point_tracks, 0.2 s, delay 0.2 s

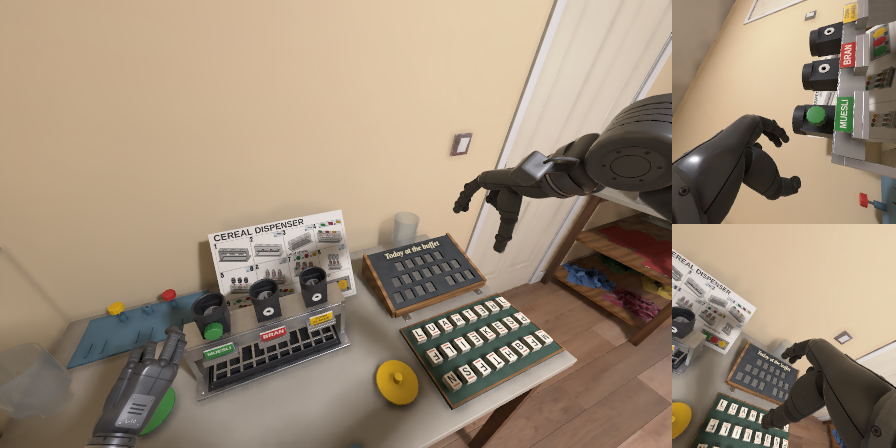R 257 0 444, -2 74 67, -24 -66 71, 89, tips 15 -6 125, 24 98 126, 6 99 126, -10 40 66, -22 39 59. L -338 242 478, -46 -28 84, -61 79 -8, 54, tips 15 -12 124, 24 -81 126, 7 -81 125, -10 -41 65, -22 -40 59. Base. Head 8 32. Camera 678, 0 -84 -54
0: (512.3, 162.3, 0.363)
1: (500.2, 244.8, 0.405)
2: (460.3, 204.4, 0.483)
3: (0.015, -0.006, 0.125)
4: (0.024, 0.098, 0.126)
5: (0.006, 0.099, 0.126)
6: (-0.010, 0.040, 0.066)
7: (-0.022, 0.039, 0.059)
10: (150.1, 403.3, 0.377)
11: (147.5, 364.1, 0.475)
12: (172.9, 332.4, 0.481)
13: (0.015, -0.012, 0.124)
14: (0.024, -0.081, 0.126)
15: (0.007, -0.081, 0.125)
16: (-0.010, -0.041, 0.065)
17: (-0.022, -0.040, 0.059)
base: (0.000, 0.000, 0.000)
head: (0.132, 0.555)

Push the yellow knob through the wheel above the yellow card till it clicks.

0: (512.6, 162.4, 0.363)
1: (500.4, 244.9, 0.405)
2: (460.4, 204.5, 0.483)
4: (0.024, 0.099, 0.126)
5: (0.006, 0.100, 0.126)
6: (-0.010, 0.041, 0.066)
7: (-0.021, 0.039, 0.059)
10: (121.0, 372.8, 0.394)
11: (126.6, 357.2, 0.491)
12: (143.4, 320.8, 0.502)
13: (0.015, -0.013, 0.124)
16: (-0.010, -0.041, 0.066)
17: (-0.021, -0.039, 0.060)
